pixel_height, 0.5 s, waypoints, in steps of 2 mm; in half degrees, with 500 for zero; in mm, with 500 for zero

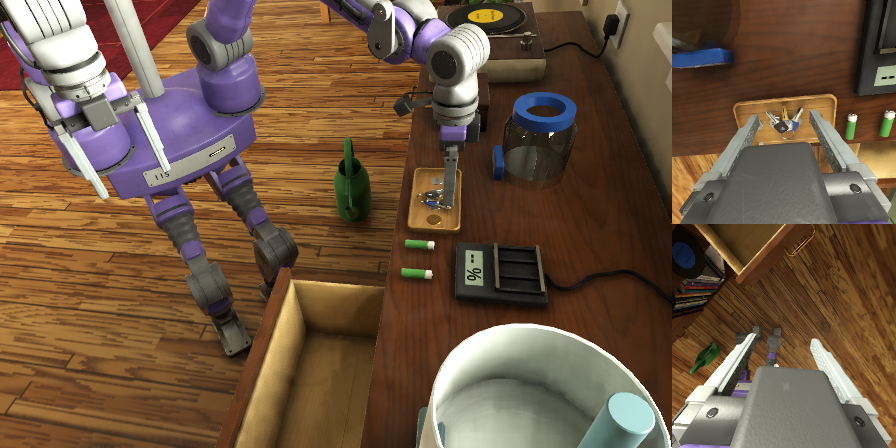R -338 376 526, 0 100 0, -83 0 -55, 80. L 138 549 649, 0 100 0, -20 0 -98, 75. Camera 1314, -8 69 72, 99 12 0

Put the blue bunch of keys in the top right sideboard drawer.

R132175469 L448194368500499499500
